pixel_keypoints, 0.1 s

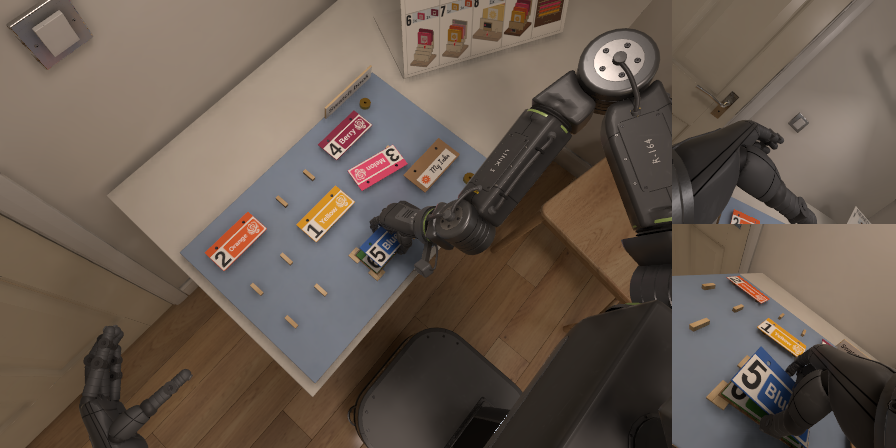R 97 28 861, -11 43 89, -75 -63 21, 33, tips 13 6 104, 13 67 105, 5 36 61, -8 34 54, -18 33 49. L -212 147 501, 46 -83 30, 89 44 -13, 81, tips 13 10 103, 18 -89 104, 3 -89 105, -11 -90 102, -24 -88 86. Camera 868, 3 -33 -94

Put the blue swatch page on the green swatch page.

R559483496558532500540509500t500501500i500499500m500500500r500500500l500500500 L242852500348728500273663500
